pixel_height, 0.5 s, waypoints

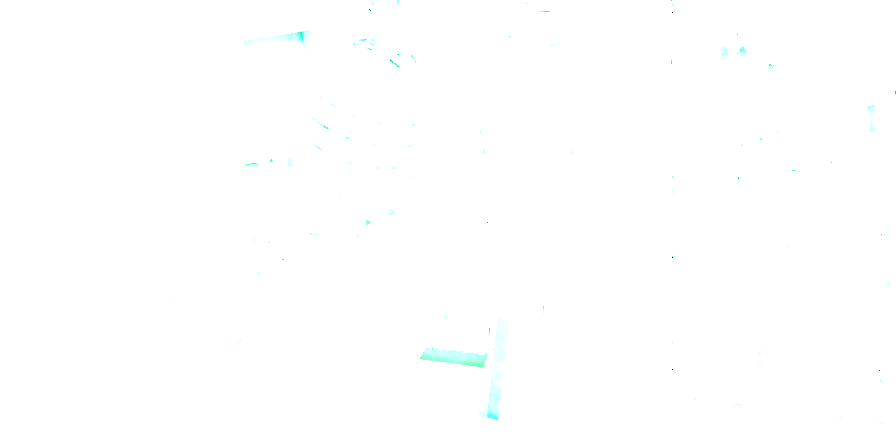R 317 223 1094, 0 100 0, 79 0 62, 128. L 33 276 736, 0 100 0, -48 0 -88, 28. Base. Camera 403, 0 36 93, 100 -1 0

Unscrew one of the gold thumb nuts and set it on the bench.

R524114179 L361217126500586500484 B500500500
